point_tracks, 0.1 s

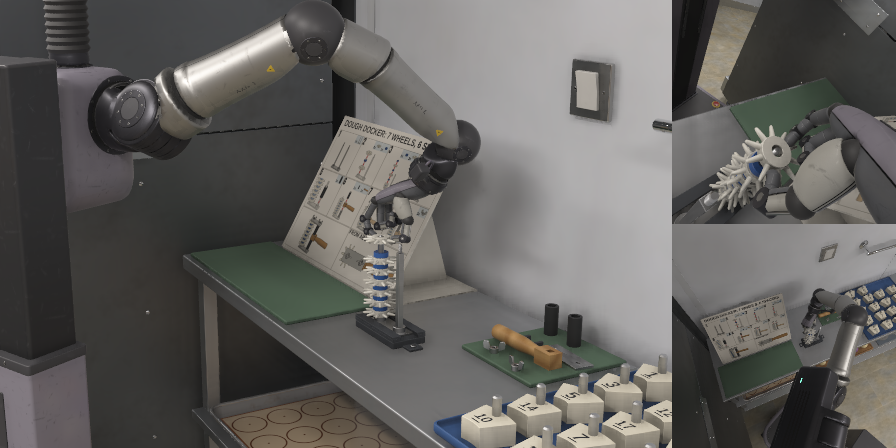R 76 30 1626, -17 98 8, -76 -18 63, 17, tips 14 19 90, 14 60 92, 6 37 54, -8 35 48. Base. Camera 593, 0 -97 -26
0: (395.5, 167.7, 1.617)
1: (391.7, 244.1, 1.614)
2: (373.4, 239.7, 1.637)
3: (0.014, 0.019, 0.090)
4: (0.014, 0.060, 0.092)
5: (0.006, 0.037, 0.054)
6: (-0.008, 0.035, 0.048)
base: (0.000, 0.000, 0.000)

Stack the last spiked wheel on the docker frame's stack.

0: (395.6, 171.7, 1.617)
1: (387.7, 247.2, 1.620)
2: (376.6, 244.3, 1.634)
3: (0.014, 0.021, 0.089)
4: (0.015, 0.054, 0.090)
